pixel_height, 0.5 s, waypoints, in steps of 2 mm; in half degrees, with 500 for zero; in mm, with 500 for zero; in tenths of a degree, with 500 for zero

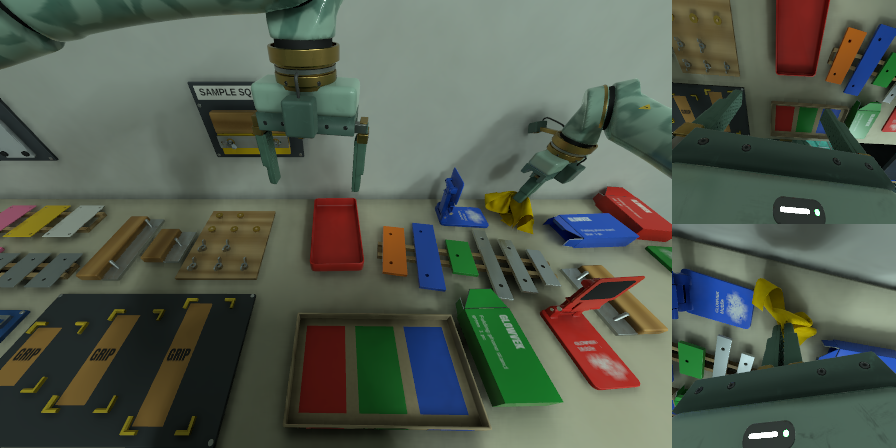R 457 341 437, -7 99 9, 91 2 42, 3. L -31 181 276, 0 100 0, 99 0 -16, 110. Base. Camera 1237, 0 71 71, 100 0 0

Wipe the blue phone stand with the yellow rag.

R521195448500499500502 L313176528500500500500 B500500500
